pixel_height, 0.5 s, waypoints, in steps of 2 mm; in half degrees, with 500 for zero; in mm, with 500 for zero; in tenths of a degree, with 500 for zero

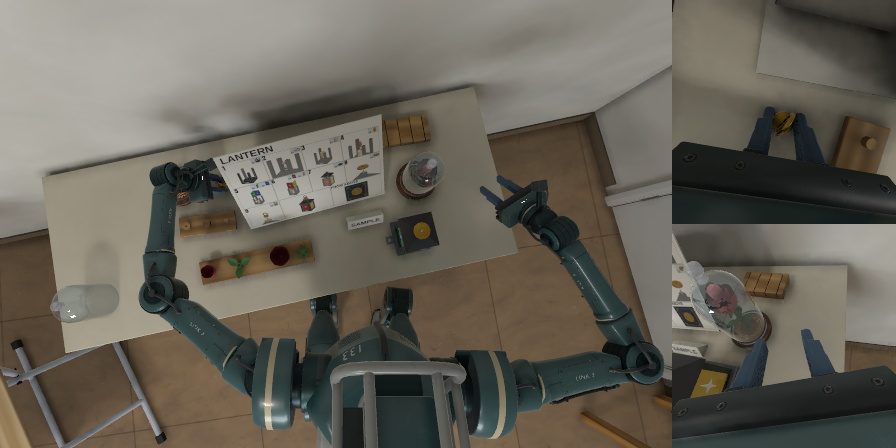R 408 978 209, -41 64 65, 85 0 53, 42. L -345 1141 245, 39 92 9, 21 0 -98, 25. Base. Camera 1922, 0 99 11, 100 0 0

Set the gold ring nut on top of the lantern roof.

R492185472 L218183400500500500494 B500500500
